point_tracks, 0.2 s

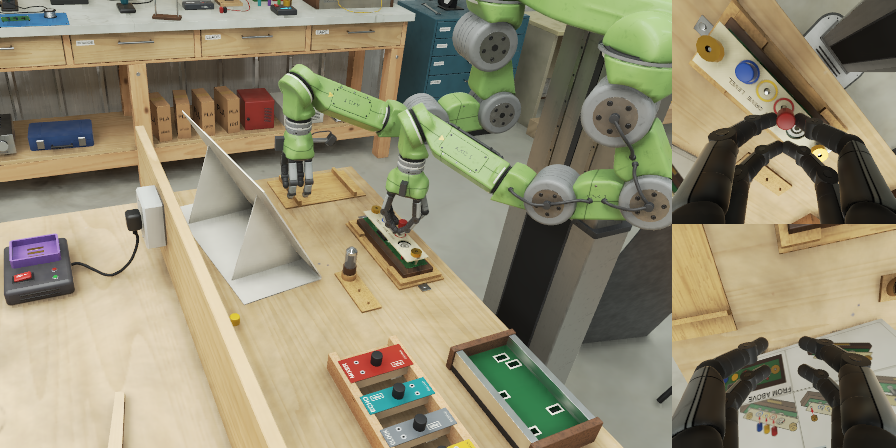R -97 -88 1429, -8 84 54, 28 54 -79, 33, tips 18 -24 146, 18 24 147, -18 24 147, -18 -24 147. L 150 3 1388, -8 84 54, 93 26 -25, 15, tips 18 17 147, 18 -14 146, -18 -6 146, -18 4 146. Base. Camera 837, 8 -84 -54
0: (296.8, 140.9, 1.363)
1: (292.3, 181.1, 1.450)
2: (297.2, 192.0, 1.408)
3: (0.018, -0.024, 0.146)
4: (0.018, 0.024, 0.147)
5: (-0.018, 0.024, 0.147)
6: (-0.018, -0.024, 0.147)
10: (407.2, 179.2, 1.322)
11: (406.9, 226.3, 1.383)
12: (392.2, 222.4, 1.392)
13: (0.018, 0.017, 0.147)
14: (0.018, -0.014, 0.146)
15: (-0.018, -0.006, 0.146)
16: (-0.018, 0.004, 0.146)
base: (0.000, 0.000, 0.000)

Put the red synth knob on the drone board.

0: (296.7, 140.5, 1.363)
1: (292.1, 180.7, 1.449)
2: (297.1, 191.6, 1.407)
3: (0.018, -0.025, 0.146)
6: (-0.018, -0.023, 0.147)
10: (406.5, 183.1, 1.331)
11: (403.1, 228.9, 1.394)
12: (394.6, 226.6, 1.399)
13: (0.018, 0.006, 0.143)
14: (0.018, 0.000, 0.140)
15: (-0.018, 0.007, 0.139)
16: (-0.018, -0.010, 0.139)
